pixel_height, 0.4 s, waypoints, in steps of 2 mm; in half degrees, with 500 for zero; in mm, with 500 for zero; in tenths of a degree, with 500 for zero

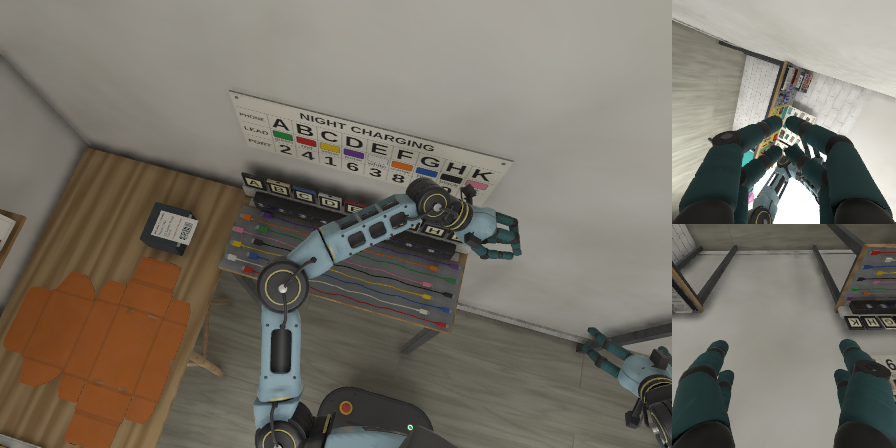R 553 998 93, 15 82 55, -96 0 27, 112, tips 19 -66 131, 19 66 131, -19 66 131, -19 -66 131. L 347 969 297, 83 51 -25, 55 -82 16, 2, tips 19 9 131, 19 -9 131, -19 -9 131, -19 9 131. Base. Camera 2227, 0 94 33, 100 0 0

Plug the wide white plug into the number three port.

R624350615t500500500i500500500m500500500r500500500 L501183673411422431501t500501500i500500501m500500501r500501501 B500500500
